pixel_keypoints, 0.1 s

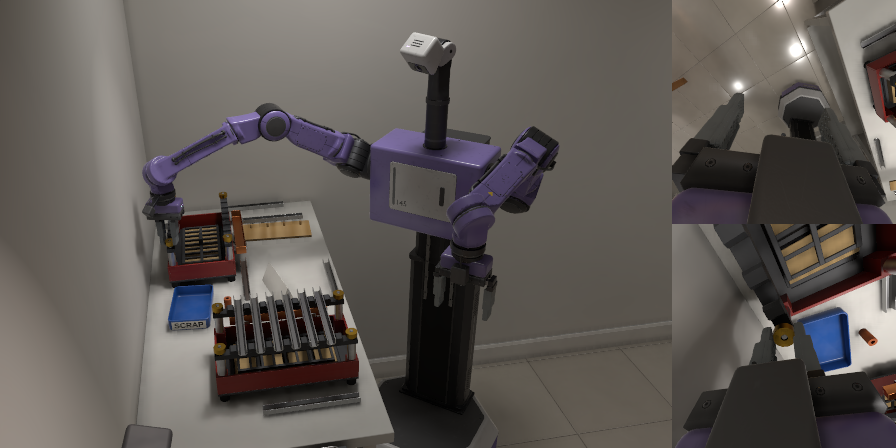R -476 44 1959, 1 89 46, 100 2 -6, 25. L 264 170 1430, 1 89 46, -86 -22 45, 94. Base. Camera 1975, -1 -89 -46

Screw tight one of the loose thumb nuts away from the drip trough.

R328466500323522499344521501 L629546500
